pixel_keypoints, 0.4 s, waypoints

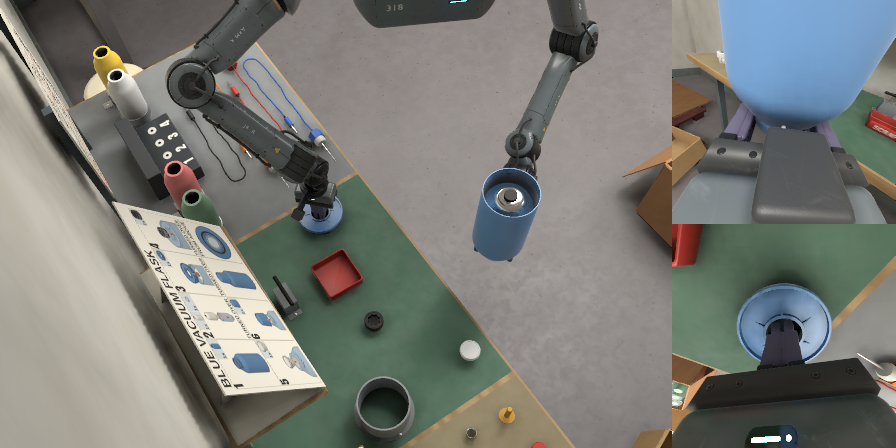R -41 -31 1846, 9 47 88, -96 -18 20, 4. L 369 60 1670, -36 83 -42, -93 -29 22, 68. Camera 1627, -9 -47 -88

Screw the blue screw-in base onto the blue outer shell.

R478446502495485500473478504 L670474500640530499673545500
